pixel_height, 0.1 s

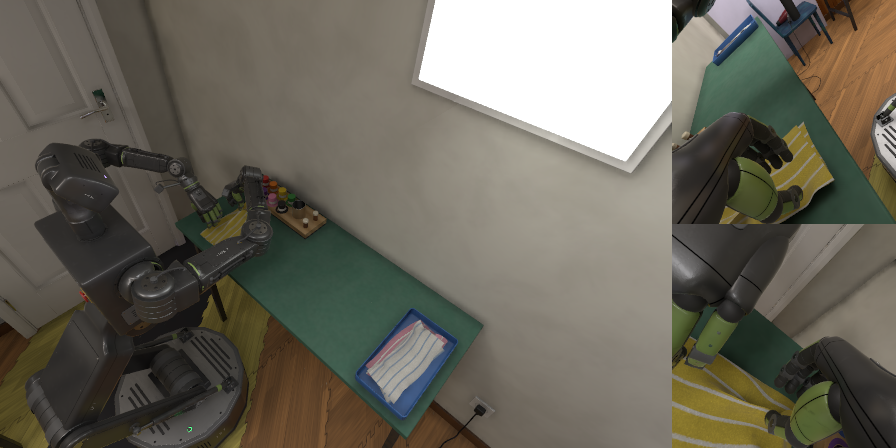R -349 1019 1066, 1 100 -1, -78 1 63, 27, tips 15 25 124, 21 66 125, 4 67 125, -13 66 122, -28 70 110. L -438 1013 961, 5 100 -3, -75 6 66, 27, tips 15 -26 124, 21 -68 125, 4 -68 125, -12 -67 122, -28 -69 109. Base. Camera 1076, 3 72 69, 100 -5 0

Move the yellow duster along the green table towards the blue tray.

R232205057498499499495t500503500i500498500m500497500r500500500l501498500 L206222058500501500488t501488497i500507499m500503499r500500500l500500500 B500500500
